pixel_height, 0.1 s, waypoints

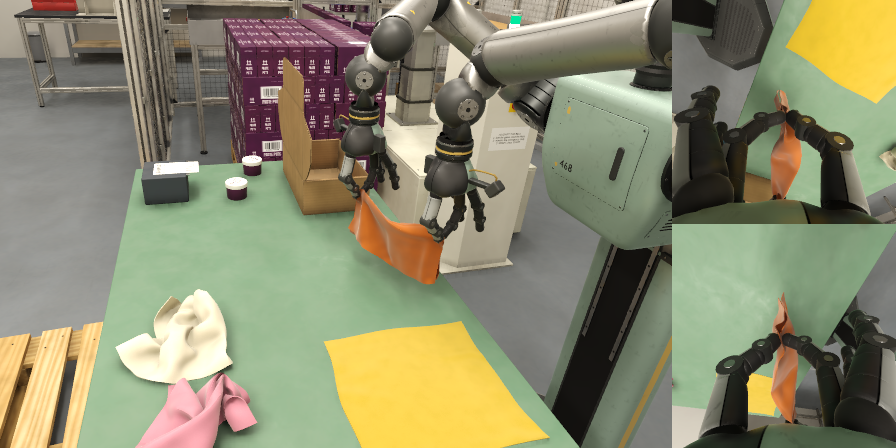R 70 426 933, 3 100 2, 79 -3 61, 0, tips 0 -12 145, 23 78 145, 0 4 146, -23 78 145. L 209 426 761, 3 100 2, -78 4 -62, 0, tips 0 11 143, 23 -78 145, 0 -5 143, -23 -78 145. Base. Camera 587, 2 48 88, 100 -4 0

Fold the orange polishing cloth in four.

R368187161500514500500t500528483i500500500m500461471r500500500 L439234160500514500500t500478488i500499499m500530480r500499500 B500500500
